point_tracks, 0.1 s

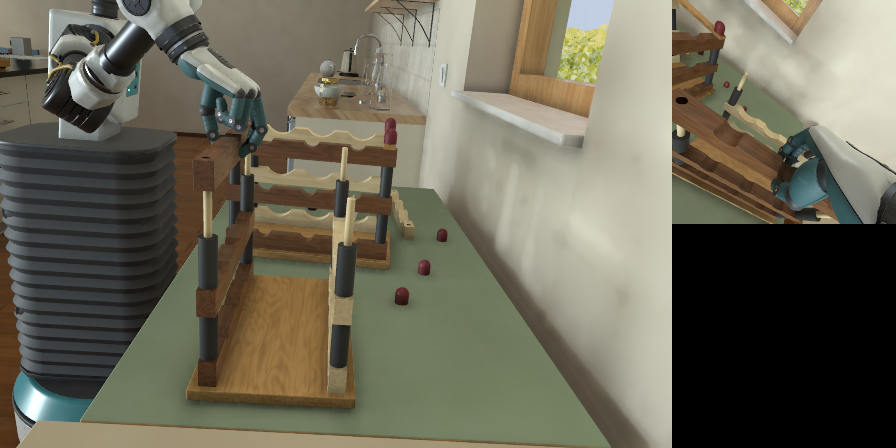R -150 -112 778, -7 95 30, 100 7 0, 19, tips 15 29 124, 24 62 125, 7 63 125, -9 38 59, -21 39 53. Base. Camera 455, 7 -95 -32
0: (232.2, 58.9, 0.742)
1: (218.0, 144.6, 0.778)
2: (244.9, 146.5, 0.778)
3: (0.015, 0.029, 0.124)
4: (0.024, 0.062, 0.125)
5: (0.007, 0.063, 0.125)
6: (-0.009, 0.038, 0.059)
7: (-0.021, 0.039, 0.053)
base: (0.000, 0.000, 0.000)

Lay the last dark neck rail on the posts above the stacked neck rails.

0: (232.0, 63.3, 0.744)
1: (222.8, 148.8, 0.781)
2: (239.8, 150.0, 0.781)
3: (0.016, 0.045, 0.119)
4: (0.023, 0.054, 0.122)
5: (0.006, 0.055, 0.122)
6: (-0.010, 0.038, 0.059)
